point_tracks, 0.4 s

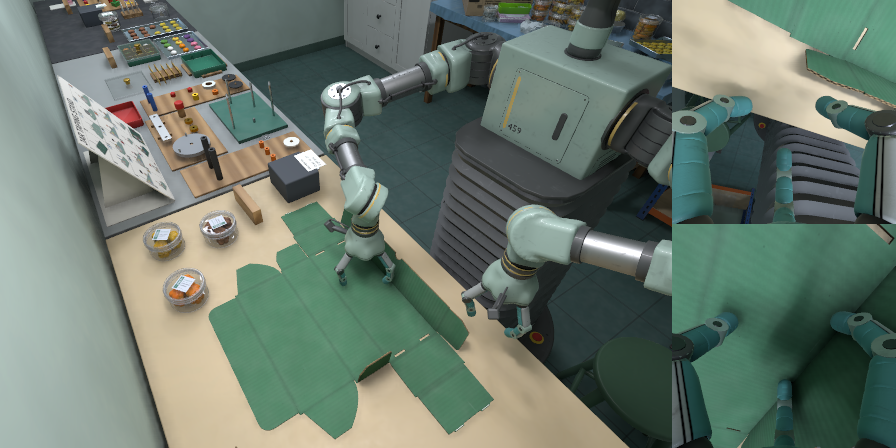R 68 113 988, 3 69 72, 85 -39 34, 100, tips 0 -58 146, 51 29 146, -50 30 146. L 316 178 808, 1 69 72, -99 -7 8, 70, tips 0 43 145, 37 -22 145, -38 -21 145. Base. Camera 805, -2 -70 -72
0: (363.7, 236.3, 0.902)
1: (341.9, 280.3, 0.968)
2: (382.7, 258.9, 1.009)
3: (0.000, -0.058, 0.146)
4: (0.051, 0.029, 0.146)
5: (-0.050, 0.030, 0.146)
10: (511.8, 276.0, 0.722)
11: (470.5, 310.2, 0.812)
12: (517.0, 314.1, 0.805)
13: (0.000, 0.043, 0.145)
14: (0.037, -0.022, 0.145)
15: (-0.038, -0.021, 0.145)
base: (0.000, 0.000, 0.000)

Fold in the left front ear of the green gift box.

0: (363.9, 241.5, 0.916)
1: (342.6, 284.4, 0.982)
2: (382.7, 262.7, 1.023)
3: (0.000, -0.058, 0.147)
4: (0.049, 0.029, 0.148)
5: (-0.052, 0.027, 0.148)
10: (491.3, 302.2, 0.745)
11: (453.8, 332.9, 0.835)
12: (498.7, 336.6, 0.828)
14: (0.037, -0.021, 0.145)
15: (-0.037, -0.021, 0.145)
